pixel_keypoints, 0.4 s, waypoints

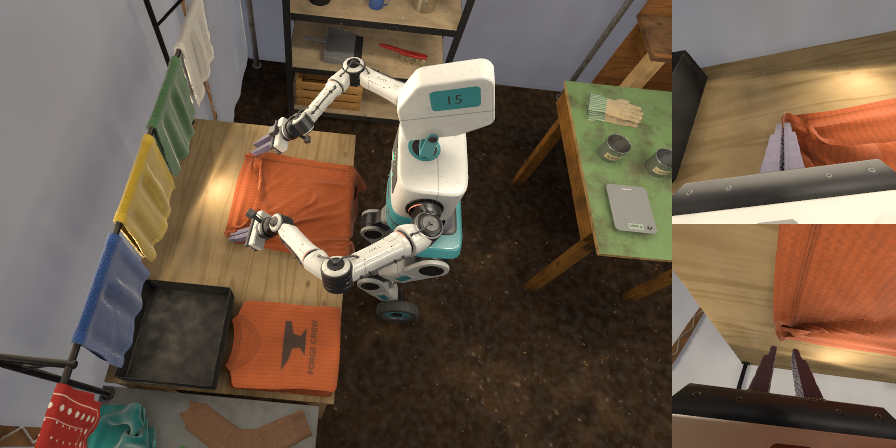R -309 -294 1742, -75 23 62, -10 88 -46, 28. L -368 49 1607, -75 19 64, 16 -88 45, 3. Base. Camera 2304, 6 -45 -89

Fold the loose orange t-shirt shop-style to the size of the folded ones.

R435367489419380496417395496 L418510500398517499396521502 B500500500
